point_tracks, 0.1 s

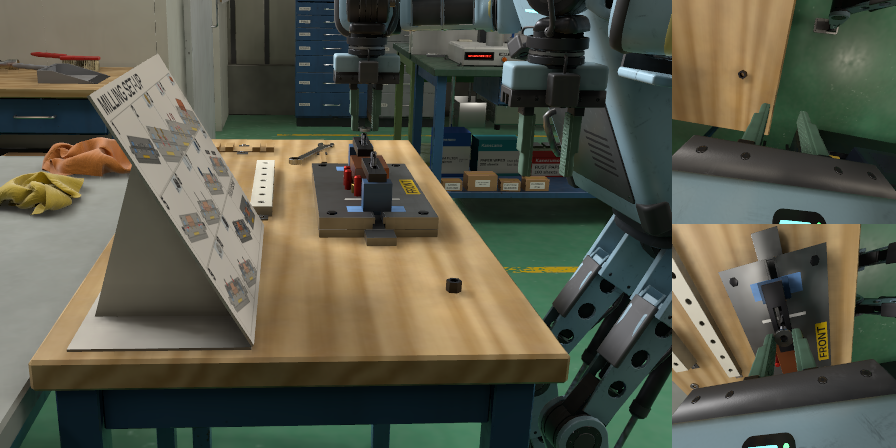R 52 -177 1409, -1 95 30, 100 -1 7, 24. L 252 -70 955, -2 95 30, 100 0 5, 39. Base. Camera 375, 2 -95 -30
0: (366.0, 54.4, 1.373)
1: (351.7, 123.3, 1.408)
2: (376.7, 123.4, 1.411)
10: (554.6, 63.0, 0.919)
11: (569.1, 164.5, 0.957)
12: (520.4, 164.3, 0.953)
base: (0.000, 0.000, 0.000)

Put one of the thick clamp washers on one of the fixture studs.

0: (364.8, 55.6, 1.374)
1: (357.4, 124.4, 1.409)
2: (368.7, 124.4, 1.411)
10: (554.5, 63.0, 0.919)
11: (569.1, 164.5, 0.957)
12: (520.4, 164.3, 0.953)
